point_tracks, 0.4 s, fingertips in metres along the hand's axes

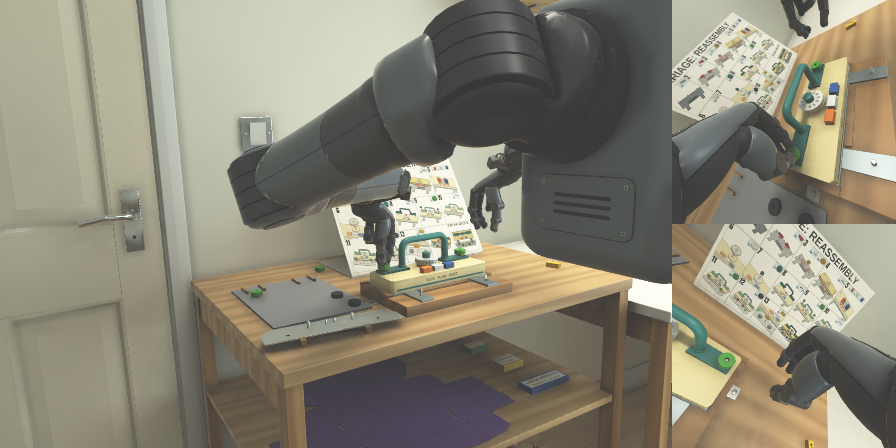R 353 0 1213, 5 98 18, -42 -14 90, 28, tips 16 24 124, 26 69 125, 6 69 124, -13 40 67. L 98 71 1087, 3 98 19, -32 19 -93, 6, tips 20 -36 122, 25 -59 124, 6 -59 124, -14 -43 56. Base. Camera 356, -4 -98 -18
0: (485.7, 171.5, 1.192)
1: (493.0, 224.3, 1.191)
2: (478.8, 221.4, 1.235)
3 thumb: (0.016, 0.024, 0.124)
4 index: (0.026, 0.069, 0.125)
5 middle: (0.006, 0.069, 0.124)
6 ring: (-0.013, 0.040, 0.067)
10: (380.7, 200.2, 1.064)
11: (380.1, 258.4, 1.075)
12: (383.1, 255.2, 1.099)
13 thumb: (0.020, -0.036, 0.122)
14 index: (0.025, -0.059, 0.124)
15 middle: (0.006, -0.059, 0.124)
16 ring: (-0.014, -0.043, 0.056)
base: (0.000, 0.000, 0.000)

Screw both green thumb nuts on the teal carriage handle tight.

0: (485.7, 171.8, 1.193)
1: (493.0, 224.5, 1.192)
2: (478.8, 221.7, 1.235)
3 thumb: (0.017, 0.024, 0.124)
4 index: (0.025, 0.070, 0.125)
10: (382.0, 202.6, 1.064)
11: (381.6, 260.5, 1.077)
12: (384.2, 258.1, 1.096)
13 thumb: (0.019, -0.049, 0.117)
14 index: (0.024, -0.052, 0.121)
15 middle: (0.006, -0.053, 0.121)
16 ring: (-0.013, -0.042, 0.057)
